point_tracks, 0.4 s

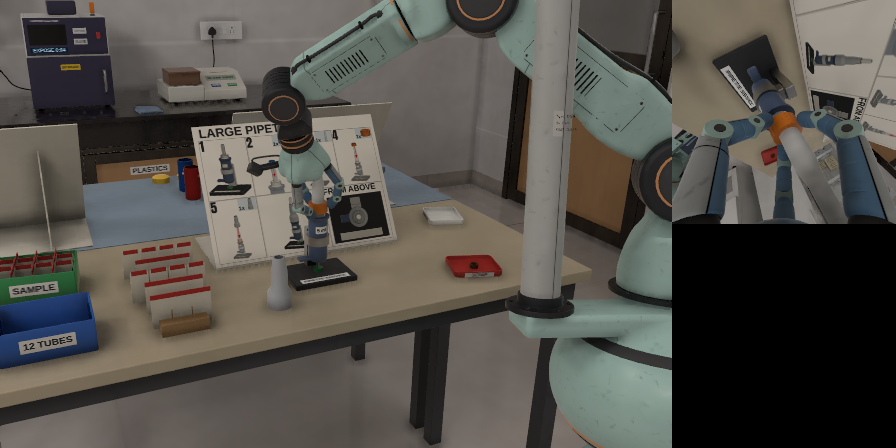R -37 -37 1262, 20 69 69, 41 -70 58, 33, tips 0 -22 146, 22 13 146, -22 13 146. Base. Camera 555, 1 -94 -35
0: (301.0, 155.6, 1.179)
1: (309.5, 213.0, 1.247)
2: (321.3, 194.3, 1.278)
3: (0.000, -0.022, 0.146)
4: (0.022, 0.013, 0.146)
5: (-0.022, 0.013, 0.146)
base: (0.000, 0.000, 0.000)

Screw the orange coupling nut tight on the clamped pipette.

0: (287.2, 152.1, 1.206)
1: (306.7, 208.9, 1.261)
2: (322.6, 198.1, 1.269)
3: (0.001, -0.016, 0.144)
4: (0.009, 0.008, 0.140)
5: (-0.011, 0.006, 0.141)
